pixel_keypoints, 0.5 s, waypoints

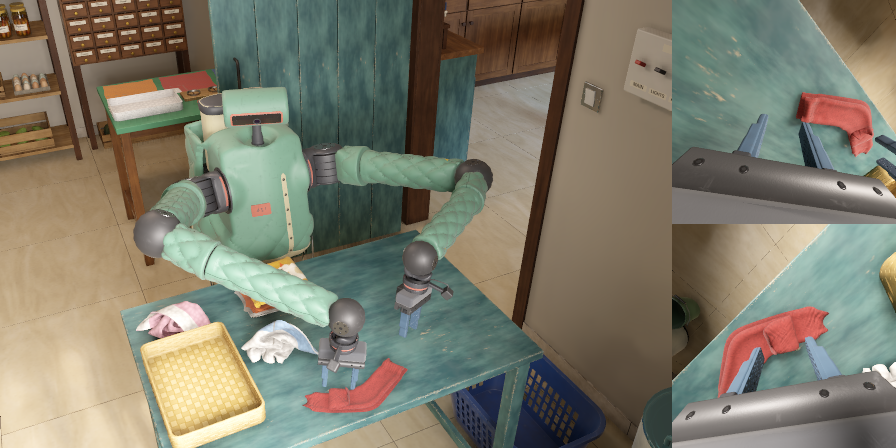R 7 387 1644, -8 84 54, -100 -9 0, 58. L 192 274 1770, -9 91 41, -59 28 -76, 44. Base. Camera 1282, -1 -84 -54

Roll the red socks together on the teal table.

R480682504511731497477738506 L577594500565659501576647498 B500500500
